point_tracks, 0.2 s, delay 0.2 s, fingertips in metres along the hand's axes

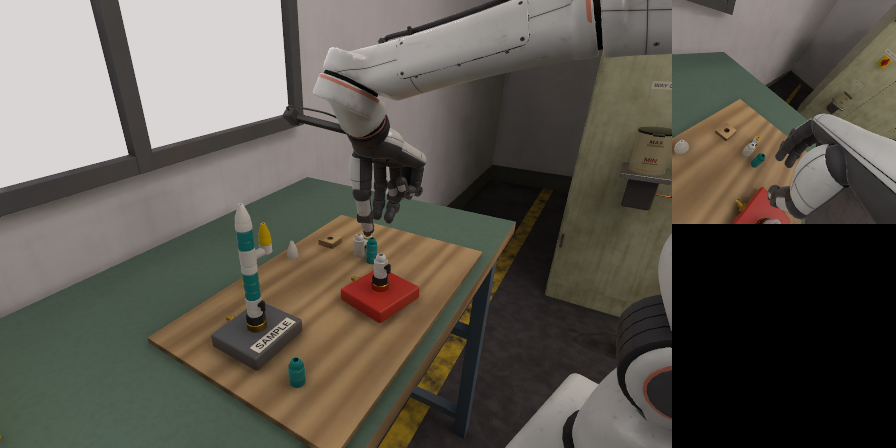R 75 -12 769, 2 90 44, 51 -39 77, 43, tips 21 35 177, 34 99 178, 9 99 178, -14 57 94, -31 56 84. Camera 1290, -2 -90 -43
0: (376.4, 154.9, 0.717)
1: (367.5, 223.2, 0.745)
2: (382.0, 210.7, 0.794)
3 thumb: (0.021, 0.035, 0.177)
4 index: (0.034, 0.099, 0.178)
5 middle: (0.009, 0.099, 0.178)
6 ring: (-0.014, 0.057, 0.094)
7 little: (-0.031, 0.056, 0.084)

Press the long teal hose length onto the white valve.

0: (371.5, 165.3, 0.788)
1: (359.9, 226.0, 0.823)
2: (381.9, 217.1, 0.858)
3 thumb: (0.021, 0.034, 0.177)
5 middle: (0.009, 0.098, 0.178)
6 ring: (-0.014, 0.057, 0.093)
7 little: (-0.030, 0.055, 0.085)
